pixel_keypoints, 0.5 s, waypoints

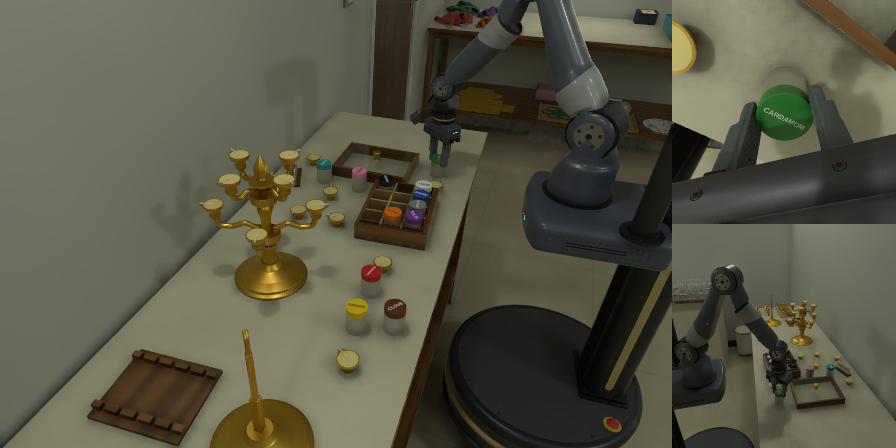R 303 -192 1464, 1 82 57, -47 -50 73, 41. Base. Camera 729, 0 -82 -57

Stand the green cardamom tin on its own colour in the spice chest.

R604318466605383469594373466 B500500500
